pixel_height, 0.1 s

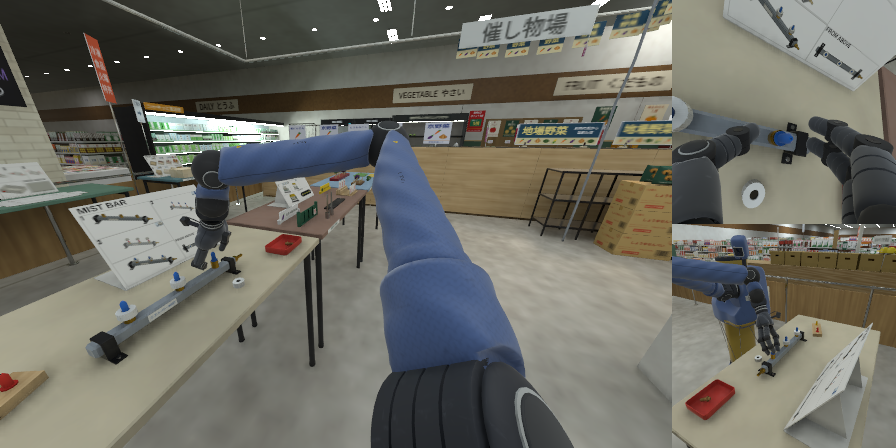R -421 364 668, -41 80 44, 19 -39 90, 62, tips 0 -43 177, 15 42 178, -15 42 178. Camera 466, 0 35 93, 100 0 0

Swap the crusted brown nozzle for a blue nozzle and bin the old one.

R210253103500500500501t500500500i500500500m500500500
